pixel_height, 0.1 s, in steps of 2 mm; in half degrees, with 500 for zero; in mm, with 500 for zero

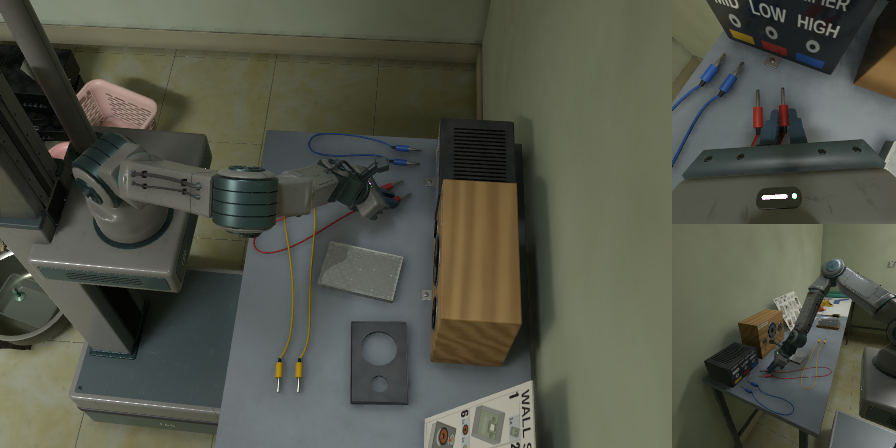R 82 1436 894, 60 76 26, 41 0 -91, 13. Camera 2252, -2 86 50, 100 3 0

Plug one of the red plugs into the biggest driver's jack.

R390196414500501500488
